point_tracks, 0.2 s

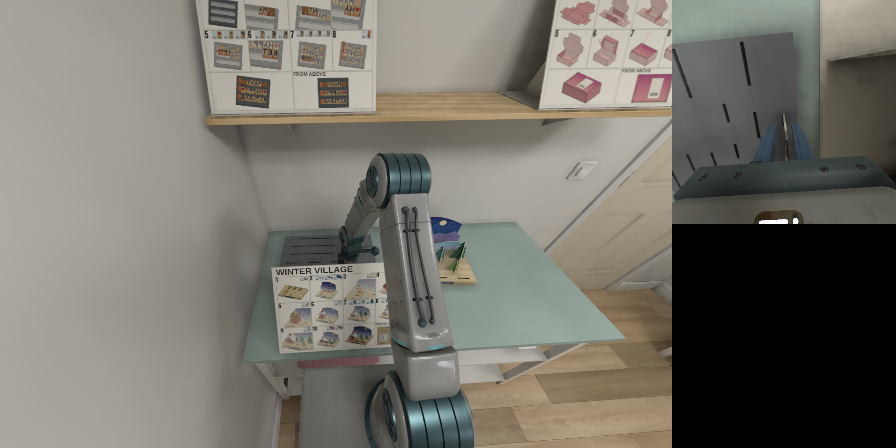R 52 197 889, -1 73 68, 4 68 -73, 22. Base. Head -3 43. Camera 810, 0 -73 -68
0: (349.5, 253.4, 0.807)
1: (347.6, 268.4, 0.904)
2: (348.4, 277.2, 0.874)
base: (0.000, 0.000, 0.000)
head: (-0.049, 0.751)

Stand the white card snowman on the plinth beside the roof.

0: (349.6, 253.9, 0.809)
1: (347.7, 268.8, 0.906)
2: (348.5, 277.6, 0.876)
